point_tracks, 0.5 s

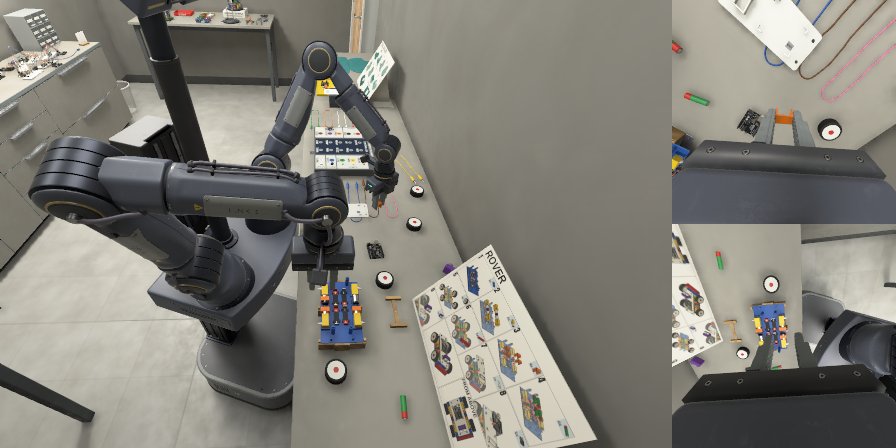R -28 120 627, -5 70 71, -100 0 -7, 30. L 152 -74 1103, -3 70 72, 79 -42 45, 24. Base. Camera 853, 4 -70 -71
0: (322.1, 243.5, 0.542)
1: (333.4, 281.8, 0.629)
2: (309.0, 282.2, 0.626)
10: (382.2, 175.2, 1.017)
11: (381.8, 199.9, 1.113)
12: (372.9, 204.7, 1.093)
base: (0.000, 0.000, 0.000)

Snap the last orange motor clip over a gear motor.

0: (322.1, 243.6, 0.542)
1: (333.4, 281.9, 0.629)
2: (309.0, 282.3, 0.626)
10: (376.5, 196.6, 0.924)
11: (374.1, 223.8, 1.012)
12: (368.9, 225.5, 1.005)
